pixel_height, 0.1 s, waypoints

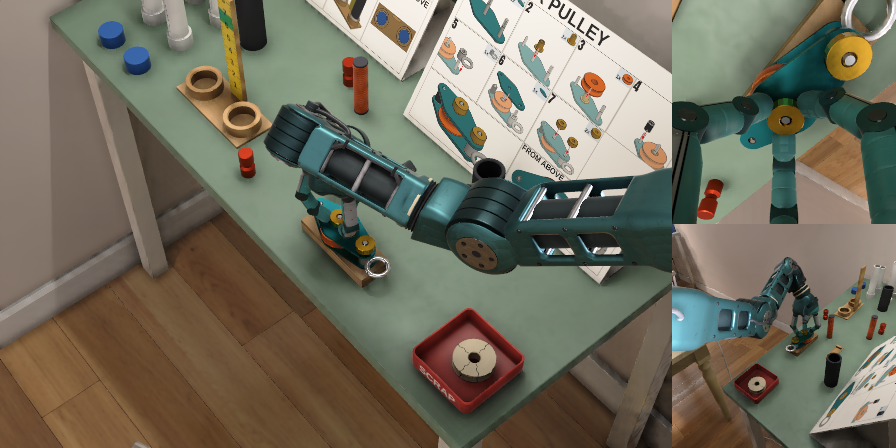R -32 1251 961, 0 100 0, -67 0 -74, 22, tips 0 -18 151, 17 10 152, -17 10 151. Base. Camera 1316, -2 80 60, 100 3 0

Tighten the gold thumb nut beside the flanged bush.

R338214065500542500486t500507497i489494495m511493494 B500500500
